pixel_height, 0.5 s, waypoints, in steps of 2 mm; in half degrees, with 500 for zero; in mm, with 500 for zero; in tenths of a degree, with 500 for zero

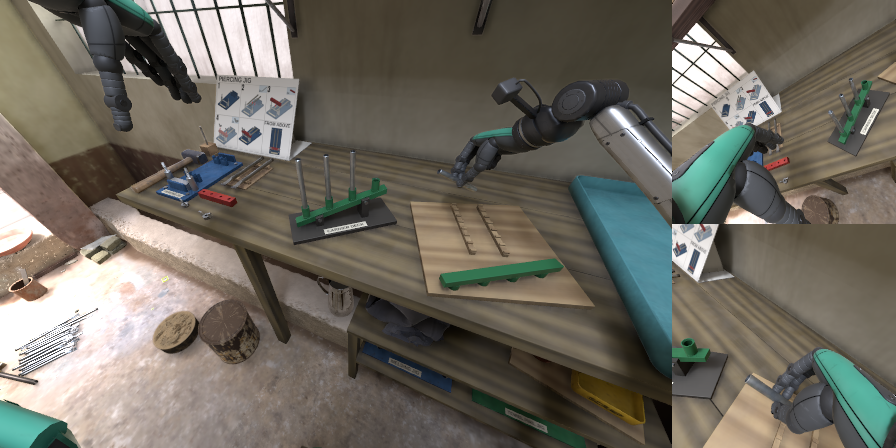R 265 279 454, -35 94 -1, 5 3 100, 7, tips 15 35 124, 24 57 126, 6 58 125, -10 43 56, -22 42 51. L -230 78 330, 0 100 0, -20 0 -98, 96, tips 15 12 123, 21 -106 124, 4 -106 125, -13 -107 122, -28 -104 102. Base. Camera 1259, -2 66 75, 100 4 0

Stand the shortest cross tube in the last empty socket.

R420154515501495568493t502515495i498491497m500495498r500499500l501500500 L160104590 B500500500
